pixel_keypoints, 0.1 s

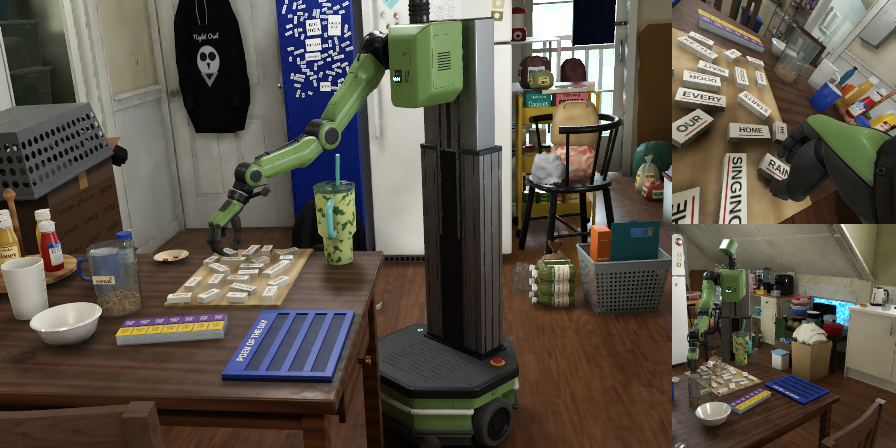R -310 70 2055, 6 95 30, -76 23 -61, 33, tips 15 23 125, 23 71 125, 6 71 125, -10 40 66. Base. Camera 653, -7 -96 -28

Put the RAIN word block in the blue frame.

R388477500401532502383540499t500500500i500500500m500500500r500500499 B500500500
